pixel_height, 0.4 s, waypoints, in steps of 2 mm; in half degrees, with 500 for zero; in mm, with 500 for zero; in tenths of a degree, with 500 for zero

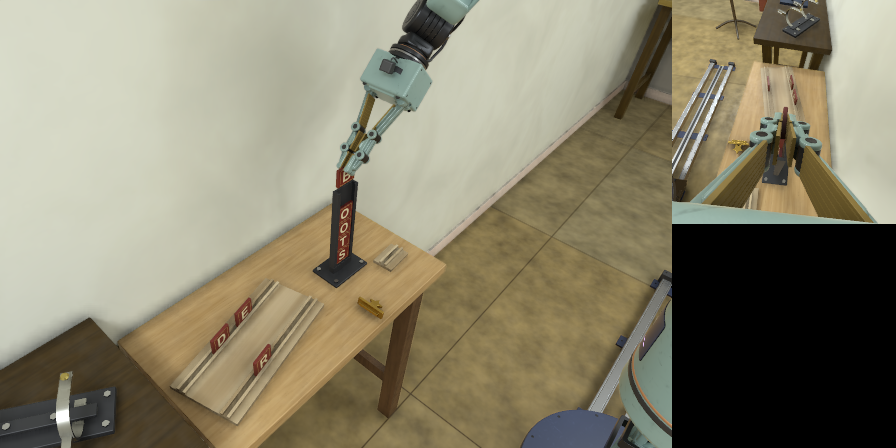R 56 614 924, -46 72 -51, -74 0 67, 6. Base. Camera 1679, 3 65 76, 100 -4 0

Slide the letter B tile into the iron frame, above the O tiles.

R349164527501500500494 B500501500
